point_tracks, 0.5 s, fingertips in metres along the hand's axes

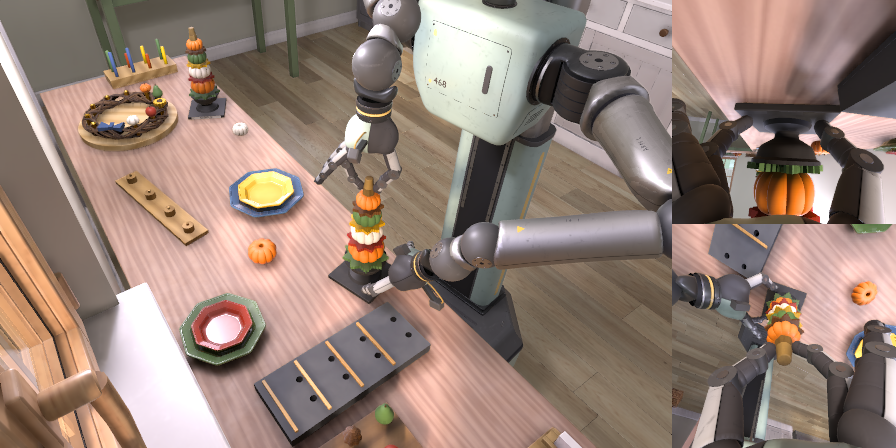R 62 -76 924, -1 73 68, -95 -23 23, 16, tips 0 -18 145, 23 91 138, 0 16 146, -23 91 138. L 100 116 1065, -44 23 87, -73 47 -50, 72, tips 0 45 145, 23 -102 129, 0 -44 146, -23 -103 129. Base. Camera 839, -1 -73 -68
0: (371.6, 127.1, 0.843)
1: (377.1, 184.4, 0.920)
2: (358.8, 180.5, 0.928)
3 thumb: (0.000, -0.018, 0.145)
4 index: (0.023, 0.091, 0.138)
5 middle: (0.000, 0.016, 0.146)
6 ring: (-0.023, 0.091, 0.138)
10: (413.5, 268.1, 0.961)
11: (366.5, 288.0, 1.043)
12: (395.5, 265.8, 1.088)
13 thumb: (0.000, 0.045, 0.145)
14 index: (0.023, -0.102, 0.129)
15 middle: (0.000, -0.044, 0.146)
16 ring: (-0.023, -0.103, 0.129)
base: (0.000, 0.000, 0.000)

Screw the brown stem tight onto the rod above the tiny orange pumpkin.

0: (371.0, 127.9, 0.842)
1: (368.6, 186.6, 0.917)
2: (366.4, 179.6, 0.932)
3 thumb: (0.000, -0.002, 0.139)
4 index: (0.023, 0.084, 0.143)
5 middle: (0.000, -0.006, 0.136)
6 ring: (-0.023, 0.080, 0.145)
10: (412.8, 271.7, 0.971)
11: (366.7, 292.0, 1.052)
12: (395.7, 269.1, 1.098)
13 thumb: (0.000, 0.048, 0.146)
15 middle: (0.000, -0.043, 0.147)
16 ring: (-0.023, -0.102, 0.130)
